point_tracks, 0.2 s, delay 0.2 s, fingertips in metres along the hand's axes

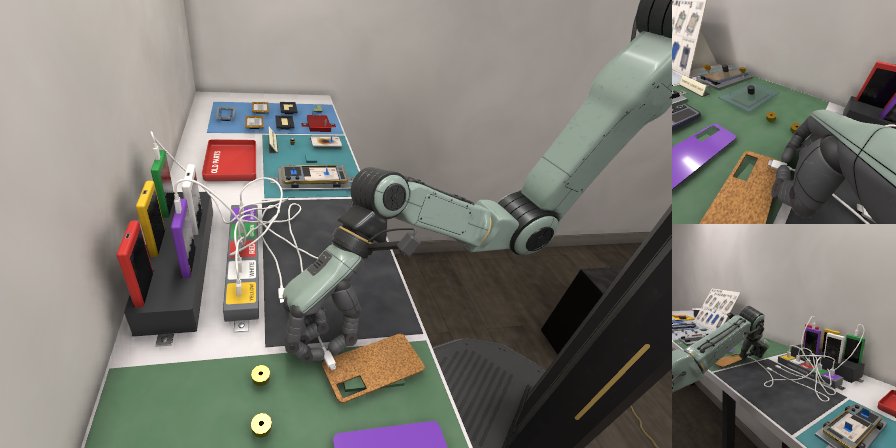R -16 200 588, 11 97 23, -93 18 -32, 0, tips 23 42 129, 24 68 131, 8 54 77, -13 51 68. Base. Camera 532, 9 -79 -61
0: (314.8, 281.3, 0.560)
1: (330.8, 353.4, 0.591)
2: (318.3, 357.3, 0.585)
3 thumb: (0.023, 0.042, 0.129)
4 index: (0.024, 0.068, 0.131)
5 middle: (0.008, 0.054, 0.077)
6 ring: (-0.013, 0.051, 0.068)
base: (0.000, 0.000, 0.000)

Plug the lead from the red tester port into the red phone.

0: (315.9, 282.4, 0.562)
1: (331.8, 354.2, 0.593)
2: (319.4, 358.1, 0.587)
3 thumb: (0.023, 0.047, 0.127)
4 index: (0.025, 0.063, 0.128)
5 middle: (0.008, 0.054, 0.076)
